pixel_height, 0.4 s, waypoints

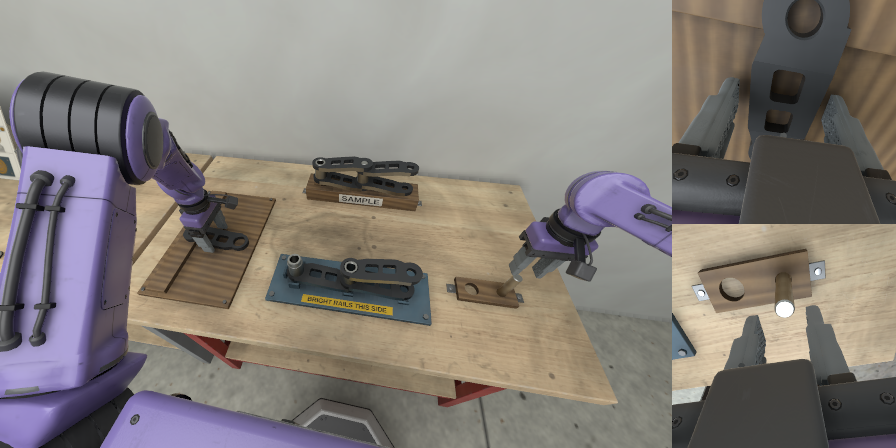R 409 484 283, 1 100 -1, 99 -1 -15, 38. L -341 579 444, 0 100 0, 15 0 99, 74. Base. Head 11 50. Camera 602, 0 76 64, 100 0 0

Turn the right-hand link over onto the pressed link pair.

R526268118 L215236018500500500500 B500500500
